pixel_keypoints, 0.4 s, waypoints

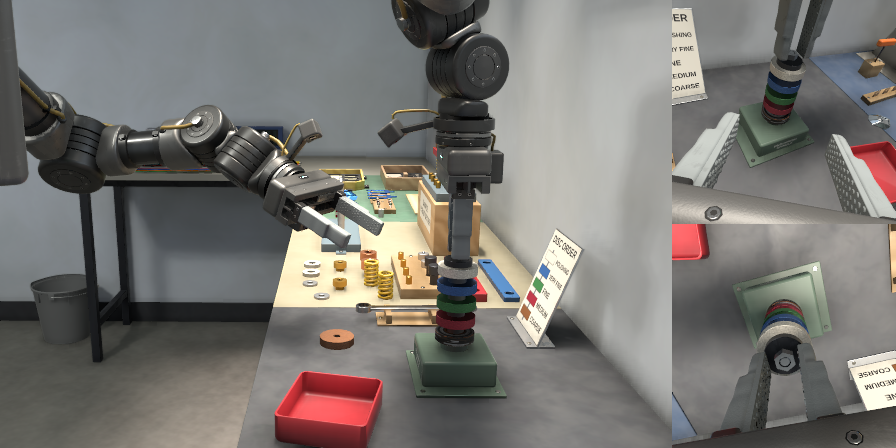R 147 25 826, 0 97 23, 3 -23 97, 24. L 28 9 907, 75 49 -43, -58 19 -80, 70. Base. Camera 384, 1 -97 -23

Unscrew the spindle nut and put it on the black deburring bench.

R625382501613537504627525497 L455445500501519500538499500 B500500500
